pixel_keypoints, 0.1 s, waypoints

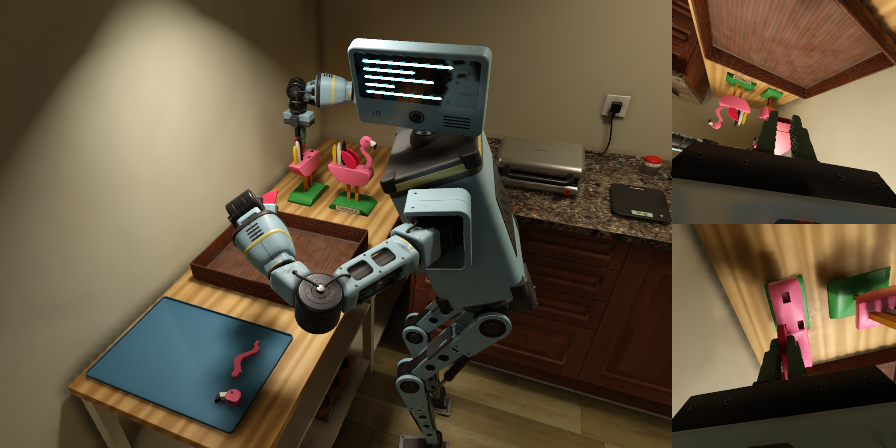R -137 -328 1848, 4 82 57, 90 22 -38, 9. L -204 -17 1312, 5 9 99, -100 0 5, 18. Base. Camera 1010, -3 -83 -56

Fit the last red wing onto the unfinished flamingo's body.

R462337503462379502467380505 L417482500423490499430490500 B500500500
